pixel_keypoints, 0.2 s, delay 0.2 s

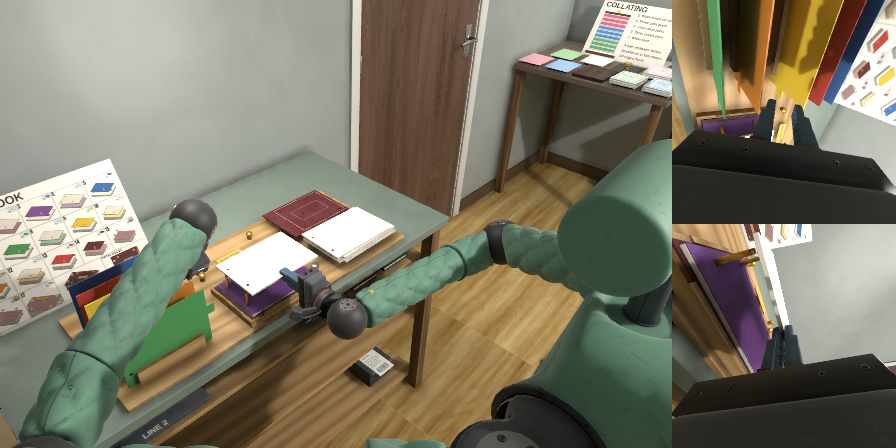R -120 121 1308, -69 -40 59, -1 -82 -57, 4. L -341 100 1188, -36 49 79, -59 -78 22, 24. Base. Camera 1733, -1 -83 -56

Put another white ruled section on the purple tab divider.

R481613497446581495447572498 L294500523294548515305567506 B500500500
